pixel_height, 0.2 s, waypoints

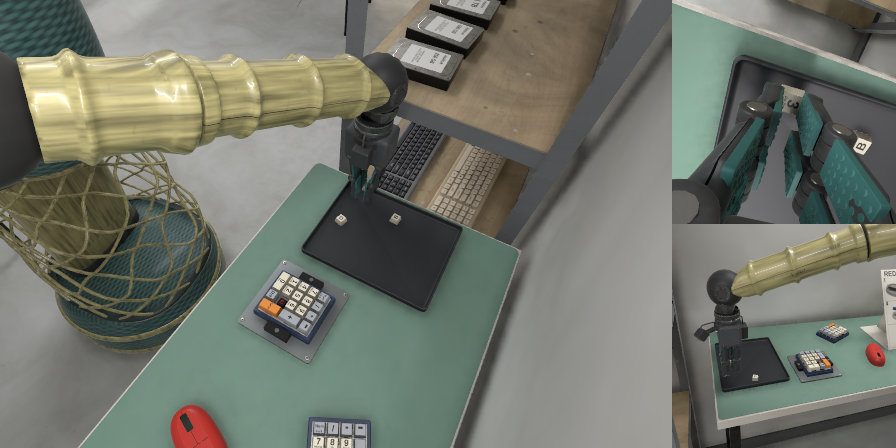R 77 606 529, 0 100 0, 89 0 -46, 14. Camera 658, 3 81 58, 100 -3 0

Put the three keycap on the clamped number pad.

R360185068500500500486
